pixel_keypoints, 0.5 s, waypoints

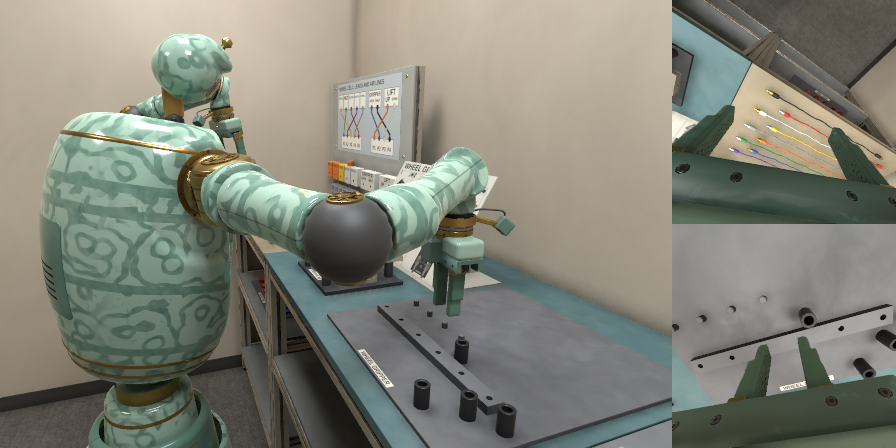R 183 131 700, -1 97 24, 28 24 -93, 33. L -305 -190 1260, 16 92 36, -65 -18 74, 110. Base. Camera 388, 0 -97 -24

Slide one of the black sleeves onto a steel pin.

R631543462616639463636661462 L387343500387402500408406500 B500500500
